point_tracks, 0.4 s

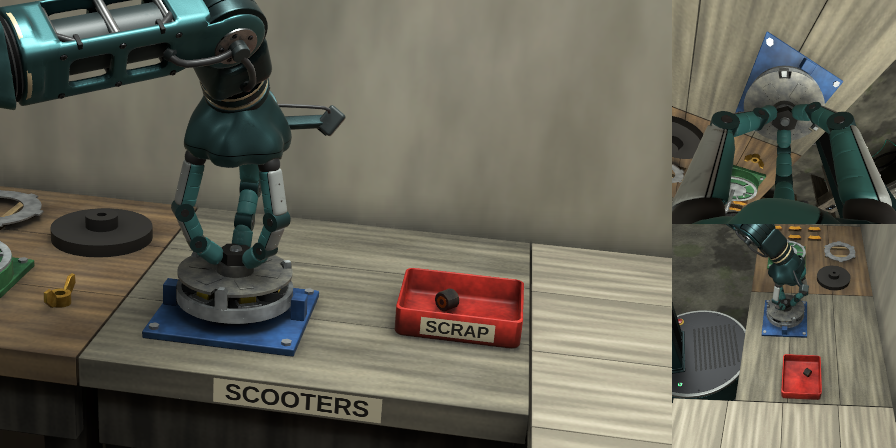R -95 21 1066, -5 93 37, -18 35 -92, 23, tips 0 -18 152, 17 10 152, -18 10 152. Base. Camera 489, 5 -93 -37
0: (237.4, 124.3, 1.022)
1: (241.1, 237.4, 1.086)
2: (229.4, 254.1, 1.046)
3: (0.000, -0.018, 0.152)
4: (0.017, 0.010, 0.152)
5: (-0.018, 0.010, 0.152)
base: (0.000, 0.000, 0.000)

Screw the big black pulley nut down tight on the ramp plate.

0: (237.5, 123.7, 1.021)
1: (241.5, 236.5, 1.085)
2: (229.1, 254.1, 1.044)
3: (0.000, -0.021, 0.152)
4: (0.018, 0.010, 0.153)
5: (-0.019, 0.010, 0.153)
